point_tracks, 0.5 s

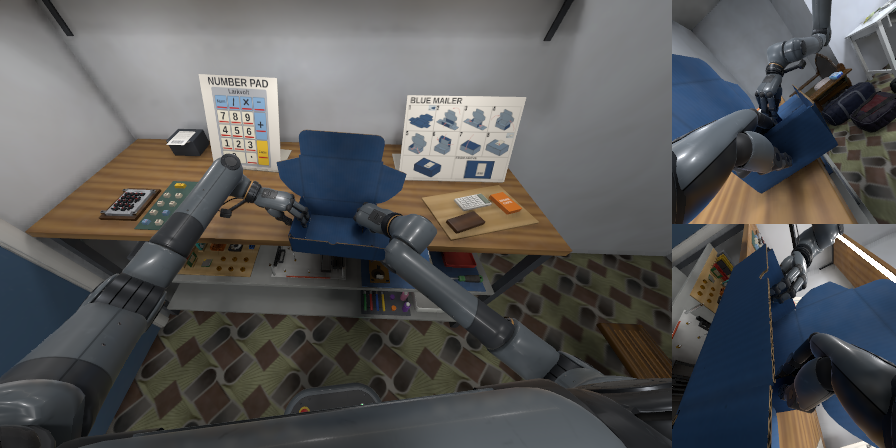R 92 0 700, 6 12 99, -82 -57 12, 0, tips 11 40 121, 24 51 124, 6 52 126, -14 43 56. L -133 -1 697, 34 63 69, -94 17 31, 20, tips 17 -47 123, 27 -84 125, 6 -83 126, -13 -41 54. Base. Head -6 49. Camera 1433, 0 -65 -76
0: (367.9, 217.2, 0.581)
1: (367.2, 224.7, 0.699)
2: (361.9, 221.1, 0.701)
3: (0.011, 0.040, 0.121)
4: (0.024, 0.051, 0.124)
5: (0.006, 0.052, 0.126)
6: (-0.014, 0.043, 0.056)
10: (271.4, 194.9, 0.614)
11: (286.7, 223.8, 0.704)
12: (298.0, 221.6, 0.691)
13: (0.017, -0.047, 0.123)
14: (0.027, -0.084, 0.125)
15: (0.006, -0.083, 0.126)
16: (-0.013, -0.041, 0.054)
base: (0.000, 0.000, 0.000)
head: (-0.100, 0.862)

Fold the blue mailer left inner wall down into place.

0: (367.5, 220.0, 0.592)
1: (366.9, 227.8, 0.710)
2: (361.6, 224.2, 0.712)
3: (0.019, 0.064, 0.110)
4: (0.023, 0.035, 0.117)
5: (0.006, 0.035, 0.116)
10: (273.7, 198.0, 0.626)
11: (290.1, 225.7, 0.713)
12: (297.0, 224.5, 0.705)
13: (0.017, -0.052, 0.121)
14: (0.027, -0.083, 0.125)
15: (0.006, -0.074, 0.124)
16: (-0.013, -0.043, 0.057)
head: (-0.102, 0.862)
